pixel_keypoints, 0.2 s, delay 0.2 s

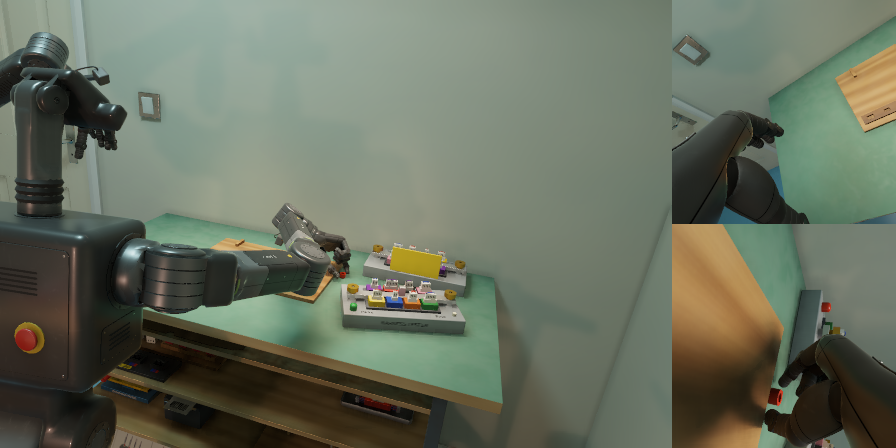R 16 140 1320, 46 87 -19, 68 -20 71, 15, tips 15 25 125, 15 68 126, 6 43 74, -10 40 66, -22 39 60. L -549 -171 1031, -9 94 34, -14 32 -94, 96, tips 15 12 123, 21 -106 124, 4 -106 125, -13 -107 122, -28 -104 102. Base. Camera 598, 9 -94 -34

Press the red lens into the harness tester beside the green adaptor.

R486518501501573504507570498t500507499i500492499m500500499r500500499l500500499 L256307500 B500500500
